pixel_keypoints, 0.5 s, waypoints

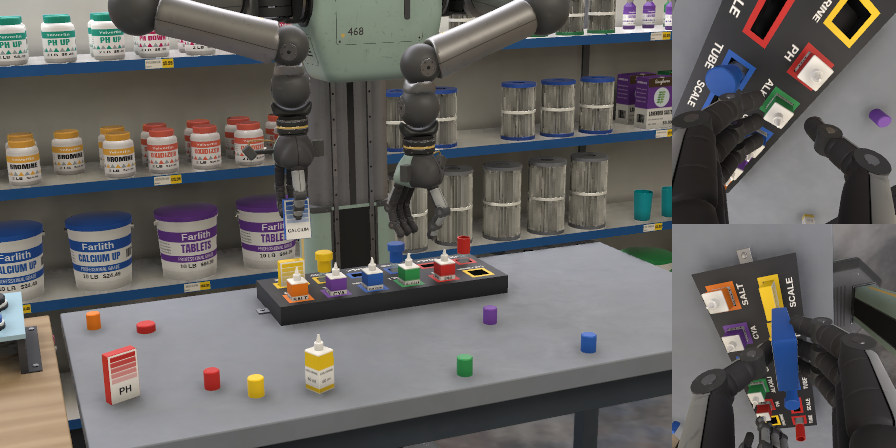R -76 -28 1825, 3 97 24, -23 -23 95, 11, tips 0 -15 143, 23 14 147, 0 14 146, -23 14 146. L 159 9 1820, 2 97 25, 78 14 -61, 38, tips 0 28 145, 23 -27 147, 0 -27 147, -23 -27 147. Base. Camera 608, -3 -97 -25

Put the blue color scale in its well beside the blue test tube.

R522405517525497519522493513t500537475i500475487m500476488r500476488 L637438434651535445622537424t500500500i500500500m500501500r500501500 B500500500
